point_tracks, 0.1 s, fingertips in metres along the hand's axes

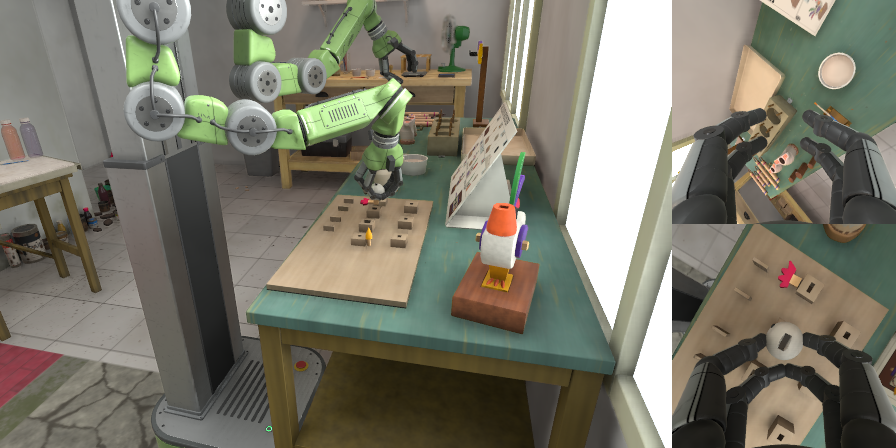R 107 -79 1132, -4 73 68, 95 -18 24, 34, tips 19 -24 146, 18 26 146, -18 6 140, -18 -4 140. L 225 -494 1472, 58 66 47, -77 64 5, 40, tips 18 28 146, 18 -28 147, -18 -28 146, -18 28 146. Base. Camera 490, -4 -91 -41
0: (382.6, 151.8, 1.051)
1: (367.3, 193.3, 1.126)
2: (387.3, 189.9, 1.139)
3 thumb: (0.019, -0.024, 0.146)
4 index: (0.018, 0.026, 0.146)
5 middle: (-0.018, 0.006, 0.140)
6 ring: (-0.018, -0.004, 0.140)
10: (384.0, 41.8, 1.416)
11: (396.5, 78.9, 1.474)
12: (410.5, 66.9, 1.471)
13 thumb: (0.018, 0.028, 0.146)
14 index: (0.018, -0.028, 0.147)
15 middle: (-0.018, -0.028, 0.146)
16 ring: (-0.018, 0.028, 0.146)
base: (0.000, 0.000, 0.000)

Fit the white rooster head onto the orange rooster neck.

0: (386.9, 147.2, 1.031)
1: (374.4, 191.1, 1.102)
2: (388.2, 187.3, 1.116)
3 thumb: (0.018, 0.008, 0.132)
4 index: (0.018, -0.020, 0.122)
5 middle: (-0.018, -0.015, 0.127)
6 ring: (-0.018, 0.016, 0.128)
10: (384.1, 41.8, 1.416)
11: (396.5, 78.9, 1.474)
12: (410.6, 66.9, 1.471)
